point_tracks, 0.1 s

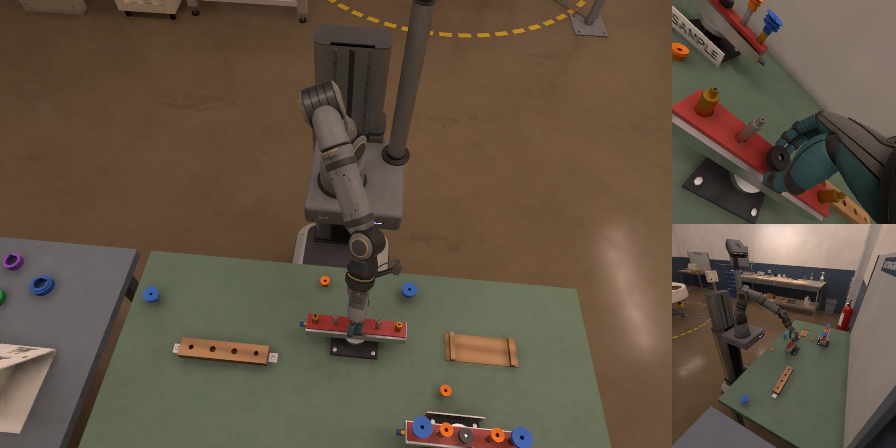R 50 230 1039, -2 53 85, -23 82 -52, 32, tips 11 16 104, 18 61 105, 3 60 105. Base. Camera 1109, 1 -54 -84
0: (359.8, 301.6, 0.937)
1: (358.7, 310.6, 1.052)
2: (354.2, 331.2, 1.026)
3: (0.011, 0.016, 0.104)
4: (0.018, 0.061, 0.105)
5: (0.003, 0.060, 0.105)
base: (0.000, 0.000, 0.000)

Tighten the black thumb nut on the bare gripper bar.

0: (359.3, 300.7, 0.936)
1: (356.2, 310.6, 1.050)
2: (356.0, 331.8, 1.022)
3: (0.012, 0.017, 0.104)
4: (0.017, 0.061, 0.105)
5: (0.003, 0.061, 0.105)
base: (0.000, 0.000, -0.001)
